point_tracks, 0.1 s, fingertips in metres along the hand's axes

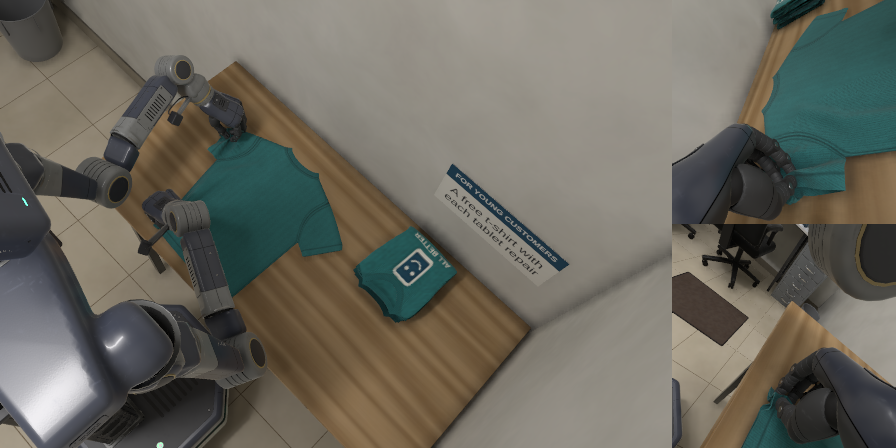R -412 0 1424, -11 38 92, -71 -67 19, 0, tips 15 49 119, 21 60 125, 4 58 124, -12 56 122, -28 58 109. L -275 -229 1535, -9 39 92, -97 -23 0, 0, tips 19 -45 120, 23 -59 125, 4 -52 122, -12 -55 122, -28 -57 109. Base. Camera 2163, 10 -38 -92
0: (153.3, 202.5, 1.314)
1: (164.7, 225.9, 1.422)
2: (159.2, 220.2, 1.426)
3 thumb: (0.015, 0.049, 0.119)
4 index: (0.021, 0.060, 0.125)
5 middle: (0.004, 0.058, 0.124)
6 ring: (-0.012, 0.056, 0.122)
7 little: (-0.028, 0.058, 0.109)
10: (223.6, 107.4, 1.424)
11: (223.8, 132.9, 1.535)
12: (231.4, 134.6, 1.535)
13 thumb: (0.019, -0.045, 0.120)
14 index: (0.023, -0.059, 0.125)
15 middle: (0.004, -0.052, 0.122)
16 ring: (-0.012, -0.055, 0.122)
17 little: (-0.028, -0.057, 0.109)
base: (0.000, 0.000, 0.000)

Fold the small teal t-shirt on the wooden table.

0: (154.5, 203.5, 1.317)
1: (166.2, 227.1, 1.425)
2: (160.7, 221.5, 1.429)
3 thumb: (0.019, 0.070, 0.106)
4 index: (0.020, 0.039, 0.117)
5 middle: (0.005, 0.050, 0.121)
6 ring: (-0.012, 0.054, 0.122)
7 little: (-0.027, 0.056, 0.109)
10: (224.6, 109.4, 1.429)
11: (224.1, 134.7, 1.539)
12: (231.9, 136.5, 1.539)
13 thumb: (0.020, -0.072, 0.105)
14 index: (0.020, -0.037, 0.116)
15 middle: (0.004, -0.048, 0.120)
16 ring: (-0.012, -0.053, 0.122)
17 little: (-0.027, -0.055, 0.109)
